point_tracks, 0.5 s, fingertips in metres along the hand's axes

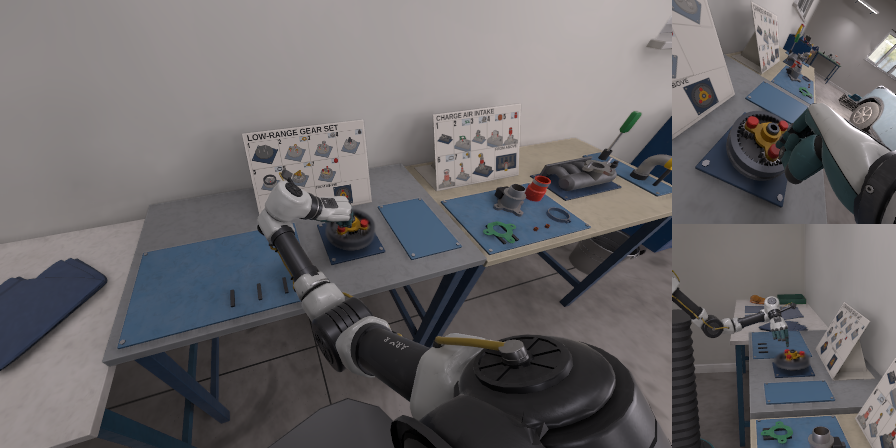R 12 -8 786, 17 50 85, 92 -39 5, 0, tips 21 44 81, 17 48 125, 6 44 74, -10 40 66, -22 39 60. Base. Head -33 43. Camera 640, 0 -72 -69
0: (331.5, 196.3, 0.684)
1: (335.8, 221.8, 0.785)
2: (342.1, 219.1, 0.786)
3 thumb: (0.021, 0.044, 0.081)
4 index: (0.017, 0.048, 0.125)
5 middle: (0.006, 0.044, 0.074)
6 ring: (-0.010, 0.040, 0.066)
7 little: (-0.022, 0.039, 0.060)
base: (0.000, 0.000, 0.000)
head: (-0.575, 0.752)

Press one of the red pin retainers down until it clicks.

0: (329.4, 198.1, 0.693)
1: (335.5, 224.6, 0.791)
2: (341.5, 221.4, 0.793)
3 thumb: (0.021, 0.044, 0.080)
4 index: (0.018, 0.048, 0.125)
5 middle: (0.006, 0.043, 0.075)
7 little: (-0.022, 0.038, 0.060)
